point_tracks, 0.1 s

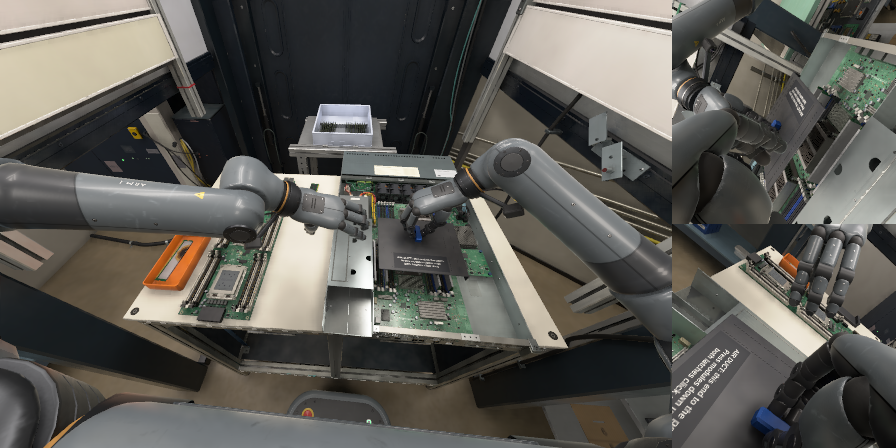R 197 17 538, -4 66 75, -100 -8 2, 9, tips 17 33 123, 25 59 125, 6 59 124, -14 43 56. L 1 16 506, 24 33 91, -97 1 25, 96, tips 17 13 122, 29 -106 123, 6 -107 125, -18 -107 121. Base. Camera 535, 0 -67 -74
0: (436.1, 191.9, 0.448)
1: (423.3, 230.7, 0.538)
2: (411.1, 229.7, 0.538)
3: (0.017, 0.033, 0.123)
4: (0.025, 0.059, 0.125)
5: (0.006, 0.059, 0.124)
6: (-0.014, 0.043, 0.056)
10: (319.2, 209.6, 0.397)
11: (311.1, 230.0, 0.521)
12: (360.9, 230.1, 0.492)
13: (0.017, 0.013, 0.122)
14: (0.029, -0.106, 0.123)
15: (0.006, -0.107, 0.125)
16: (-0.018, -0.107, 0.121)
base: (0.000, 0.000, 0.000)

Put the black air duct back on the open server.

0: (432.4, 199.7, 0.457)
1: (418.8, 237.0, 0.546)
2: (410.6, 236.3, 0.546)
3: (0.018, 0.047, 0.119)
4: (0.025, 0.052, 0.122)
5: (0.006, 0.053, 0.121)
10: (319.2, 209.5, 0.397)
11: (311.1, 229.9, 0.521)
12: (360.9, 230.0, 0.492)
13: (0.017, 0.012, 0.122)
15: (0.006, -0.108, 0.125)
